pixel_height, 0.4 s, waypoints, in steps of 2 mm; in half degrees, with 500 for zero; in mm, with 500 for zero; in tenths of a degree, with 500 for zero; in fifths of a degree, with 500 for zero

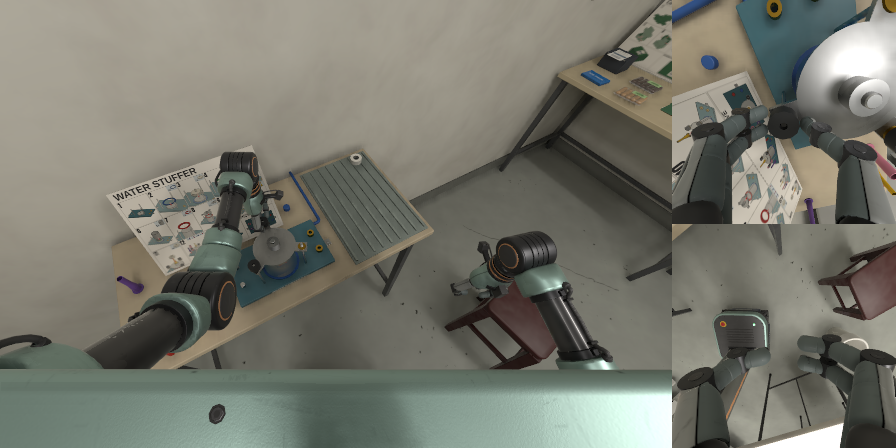R 346 684 227, -1 100 1, 100 0 7, 26, tips 0 -22 130, 12 21 131, -12 21 131. L -227 699 455, -1 100 0, 10 0 -100, 35, tips 0 27 146, 12 -25 147, -12 -26 147. Base. Head 0 57. Camera 1654, 0 84 54, 100 0 0

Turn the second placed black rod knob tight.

R470291485500500500501t500499501i500500500m500500500 L261221477501510499488t500495500i500507500m500508500 B500500500
